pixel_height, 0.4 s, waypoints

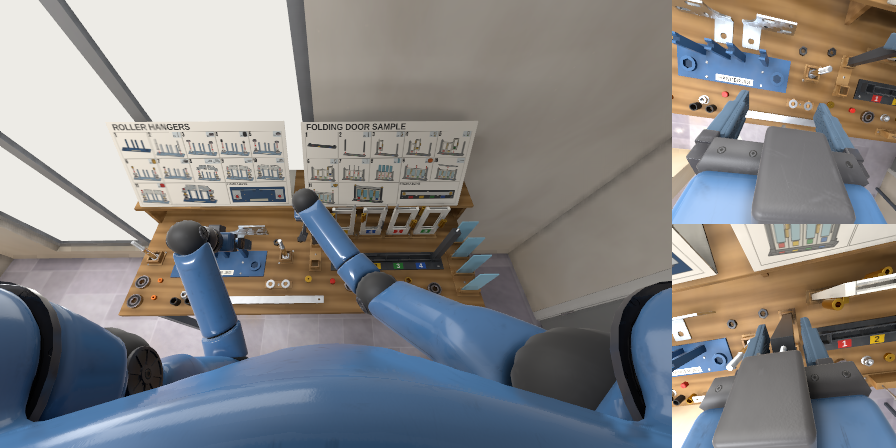R -88 758 494, 0 94 34, 100 0 1, 46. L -320 663 338, 0 92 39, 100 0 0, 94. Base. Head 0 58. Camera 956, 0 85 53, 100 0 0

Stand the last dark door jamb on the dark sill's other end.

R311219198500500500454 L231244294 B500500500
